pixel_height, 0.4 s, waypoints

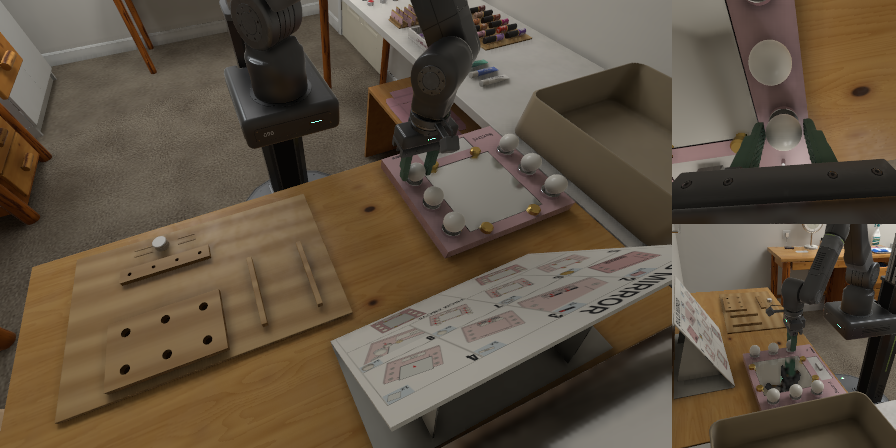R 159 493 496, 0 100 0, -96 0 -30, 44. Base. Camera 553, -2 81 59, 100 3 0

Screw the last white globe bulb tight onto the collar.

R415171060500448500494 B500500500
